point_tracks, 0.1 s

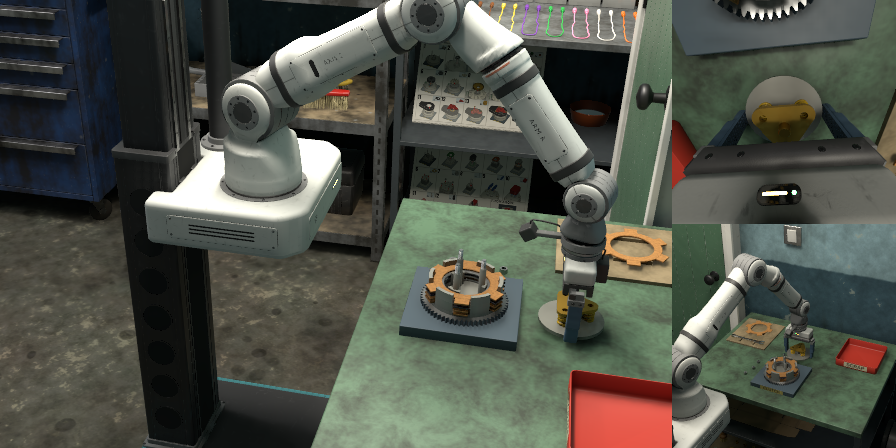R 391 151 1513, -1 87 49, 23 -48 85, 107. Base. Camera 890, 1 -87 -49
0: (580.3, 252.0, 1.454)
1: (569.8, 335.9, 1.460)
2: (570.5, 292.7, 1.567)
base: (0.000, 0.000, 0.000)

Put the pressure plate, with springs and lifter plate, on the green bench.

0: (579.0, 255.6, 1.459)
1: (568.7, 337.5, 1.469)
2: (569.3, 297.7, 1.568)
